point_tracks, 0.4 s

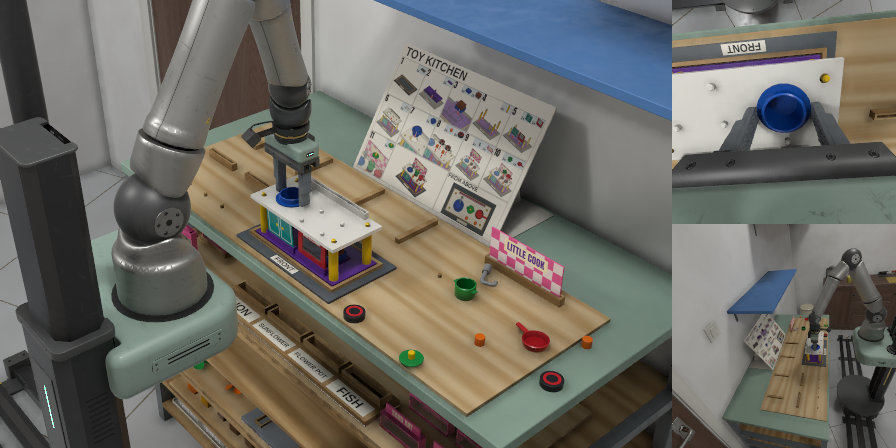R -84 -62 1865, 0 84 54, -64 -42 64, 62. Base. Camera 1094, 0 -84 -55
0: (290.2, 135.8, 1.800)
1: (304.8, 199.6, 1.839)
2: (278.7, 182.6, 1.891)
base: (0.000, 0.000, 0.000)

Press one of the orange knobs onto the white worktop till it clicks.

0: (290.1, 131.2, 1.795)
1: (304.8, 195.4, 1.833)
2: (278.5, 178.4, 1.886)
